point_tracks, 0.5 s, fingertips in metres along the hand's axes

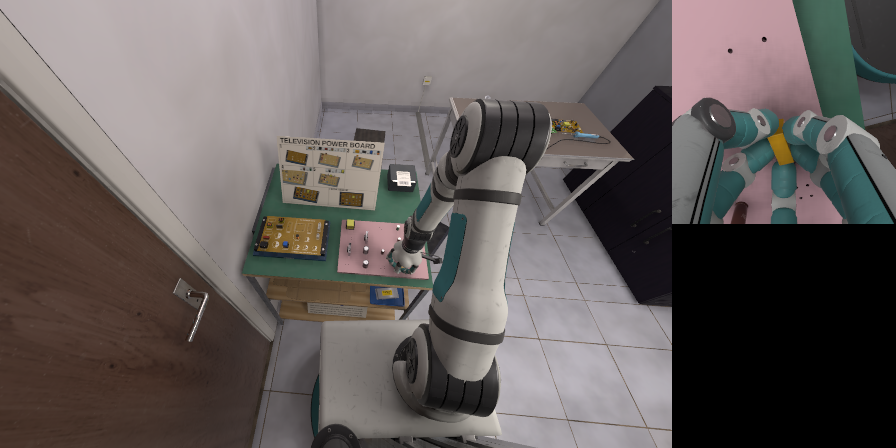R 243 159 946, 0 58 81, -97 19 -13, 20, tips 0 -20 147, 11 -4 148, 7 10 147, -13 18 146, -13 -4 147. Base. Camera 897, 0 -58 -82
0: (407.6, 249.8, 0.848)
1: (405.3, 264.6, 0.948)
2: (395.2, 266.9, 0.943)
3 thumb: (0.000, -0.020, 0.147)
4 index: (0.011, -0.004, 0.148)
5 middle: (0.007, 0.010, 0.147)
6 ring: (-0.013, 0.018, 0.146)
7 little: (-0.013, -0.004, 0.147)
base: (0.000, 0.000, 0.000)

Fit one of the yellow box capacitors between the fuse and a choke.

0: (408.3, 247.8, 0.838)
1: (403.4, 263.6, 0.937)
2: (398.3, 264.7, 0.935)
3 thumb: (0.000, 0.003, 0.134)
4 index: (-0.017, 0.006, 0.125)
5 middle: (-0.012, -0.016, 0.124)
6 ring: (0.004, -0.006, 0.128)
7 little: (0.017, 0.005, 0.123)
